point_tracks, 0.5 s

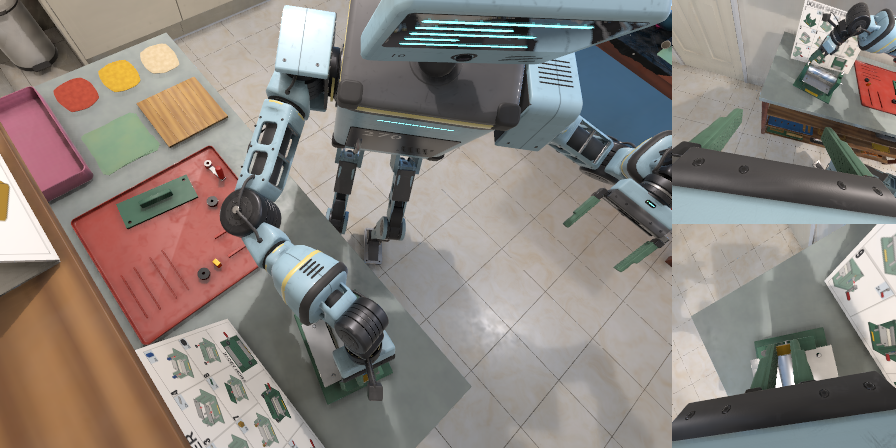R 63 321 737, 9 72 69, -91 34 -23, 19. L 510 38 686, -63 71 31, -67 -70 23, 110. Base. Camera 947, 9 -40 -91
0: (362.6, 348.2, 0.654)
1: (373.1, 371.1, 0.741)
2: (356.6, 379.2, 0.732)
10: (650.5, 197.6, 0.648)
11: (567.3, 219.2, 0.701)
12: (623.4, 266.6, 0.670)
base: (0.000, 0.000, 0.000)

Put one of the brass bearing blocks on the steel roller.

0: (361.2, 349.0, 0.667)
1: (367.8, 373.3, 0.752)
2: (359.4, 377.5, 0.747)
